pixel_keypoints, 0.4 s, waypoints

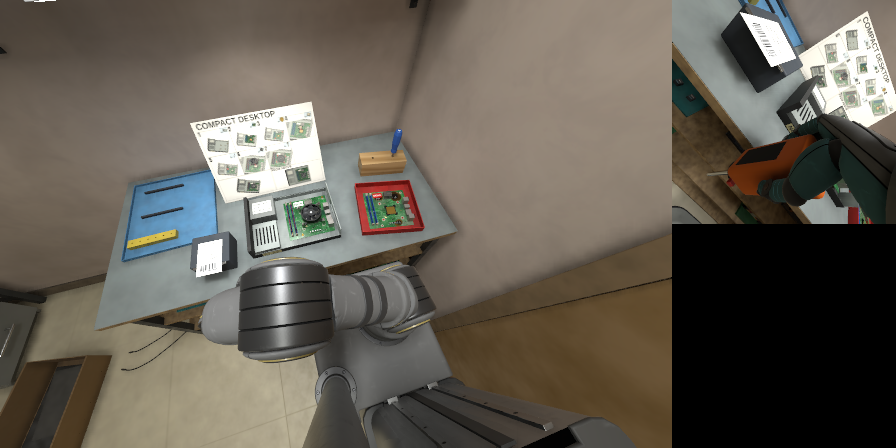R -236 198 670, 21 45 87, -28 -82 49, 36, tips 14 14 104, 17 62 105, 4 62 105. Base. Camera 744, 0 -50 -86

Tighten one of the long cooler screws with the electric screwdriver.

R397577506421602511420583500t501528492i500482495m500491497
